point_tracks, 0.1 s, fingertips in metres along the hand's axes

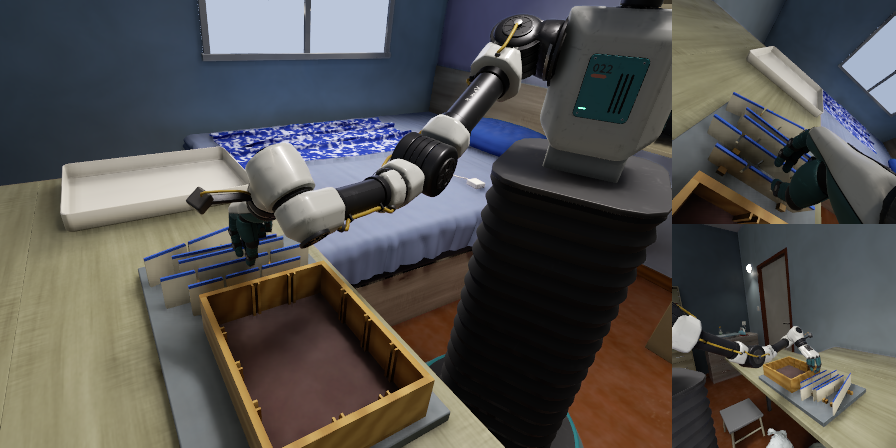R -155 52 696, -8 84 53, -49 -50 71, 15, tips 15 32 124, 24 62 125, 6 62 125, -10 40 66, -21 39 59. Base. Camera 512, 5 -87 -48
0: (243.5, 192.0, 0.632)
1: (249.6, 258.4, 0.683)
2: (242.9, 247.3, 0.708)
3 thumb: (0.015, 0.032, 0.124)
4 index: (0.024, 0.062, 0.125)
5 middle: (0.006, 0.062, 0.125)
6 ring: (-0.010, 0.040, 0.066)
7 little: (-0.021, 0.039, 0.059)
base: (0.000, 0.000, 0.000)

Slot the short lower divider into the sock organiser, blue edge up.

0: (243.7, 200.6, 0.639)
1: (249.8, 265.7, 0.690)
2: (243.1, 254.4, 0.715)
5 middle: (0.006, 0.062, 0.126)
